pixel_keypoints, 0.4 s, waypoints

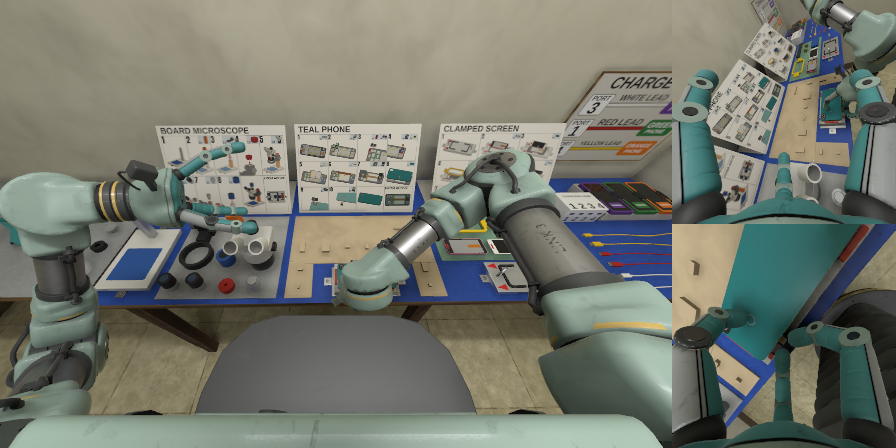R 47 179 601, -2 34 94, 2 94 -34, 39, tips 0 -52 145, 14 5 132, -14 6 132. L -168 -50 401, 90 -10 43, 38 68 -63, 142, tips 0 82 147, 71 -41 147, -71 -41 147. Base. Head 0 49. Camera 600, 0 -66 -75

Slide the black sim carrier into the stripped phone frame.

R522591505516583500517608509t500501500i497500498m504499498 L323463500412503500401421500 B500500500 E499499
